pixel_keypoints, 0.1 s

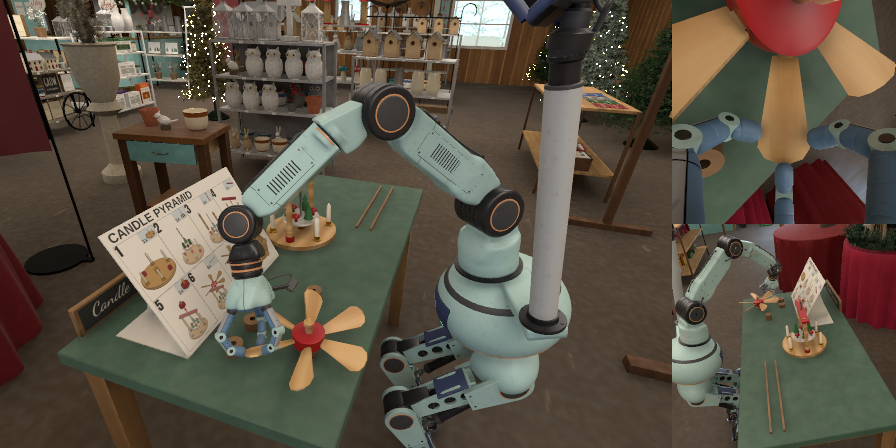R -154 249 732, 11 99 4, -3 5 -100, 43, tips 0 -31 134, 22 19 132, -25 15 132. Base. Camera 624, 2 -88 -47

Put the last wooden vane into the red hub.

R411601501424682498417700506t500498502i501501500m498501500 B500500500
